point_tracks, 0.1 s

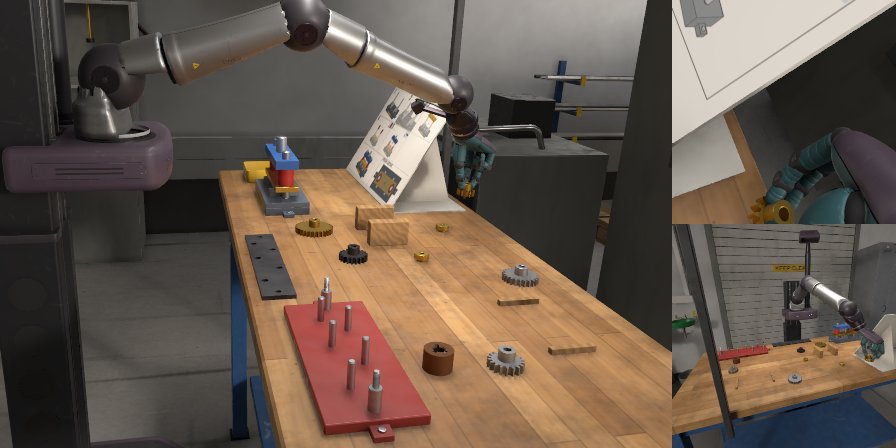R 291 -92 1489, -4 95 31, 63 -22 74, 13, tips 15 32 124, 23 58 125, 6 62 125, -10 42 56, -22 42 51. Base. Camera 447, 4 -95 -31
0: (469.7, 128.9, 1.452)
1: (460.9, 183.2, 1.477)
2: (468.1, 180.7, 1.501)
3: (0.015, 0.032, 0.124)
4: (0.023, 0.058, 0.125)
5: (0.006, 0.062, 0.125)
6: (-0.010, 0.042, 0.056)
7: (-0.022, 0.042, 0.051)
base: (0.000, 0.000, 0.000)

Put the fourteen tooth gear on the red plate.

0: (463.7, 114.5, 1.391)
1: (455.6, 170.9, 1.422)
2: (460.4, 169.4, 1.436)
3: (0.017, 0.051, 0.118)
4: (0.022, 0.049, 0.121)
5: (0.006, 0.052, 0.121)
6: (-0.011, 0.043, 0.056)
7: (-0.022, 0.042, 0.050)
